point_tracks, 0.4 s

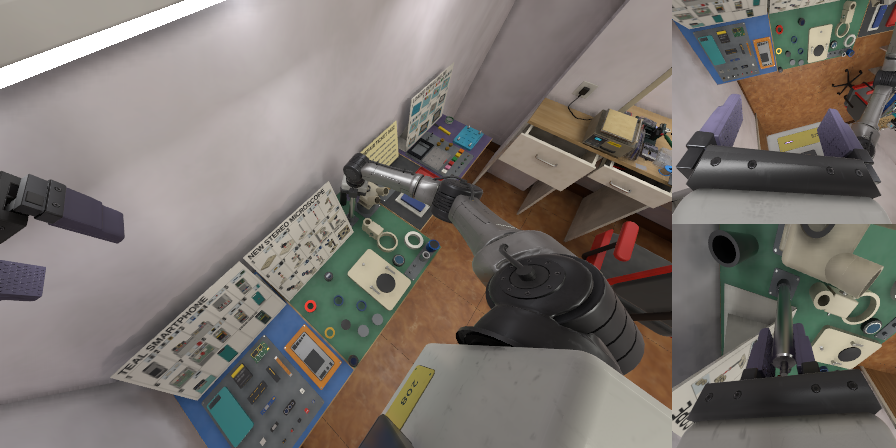R 71 -113 918, 0 46 89, 98 17 -9, 24. L -277 30 230, 27 39 88, 82 -57 0, 94. Base. Camera 971, 0 -46 -89
0: (354.7, 176.5, 0.811)
1: (347.1, 194.5, 0.920)
2: (357.8, 196.2, 0.916)
10: (-223.2, 192.0, 0.124)
11: (110.6, 220.2, 0.230)
12: (19.6, 283.4, 0.230)
base: (0.000, 0.000, 0.000)

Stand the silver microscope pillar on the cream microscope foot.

0: (358.6, 173.5, 0.745)
1: (351.6, 194.1, 0.852)
2: (359.6, 194.1, 0.852)
10: (-223.0, 191.5, 0.124)
11: (110.7, 219.9, 0.230)
12: (19.7, 283.1, 0.230)
